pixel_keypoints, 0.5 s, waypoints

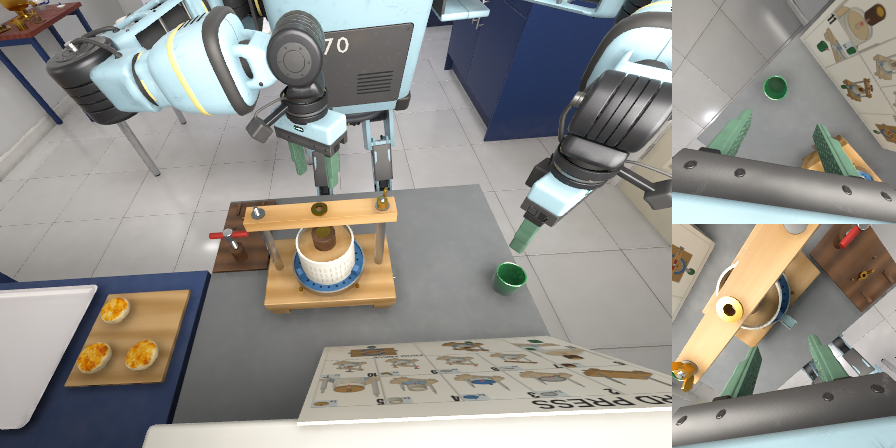R -35 -91 549, 7 63 77, -83 -40 40, 60. L 320 10 487, 7 63 77, -81 49 -32, 78. Base. Camera 1340, -8 -63 -77

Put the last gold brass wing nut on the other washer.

R408405779440472752409461724 L737423500 B500500500
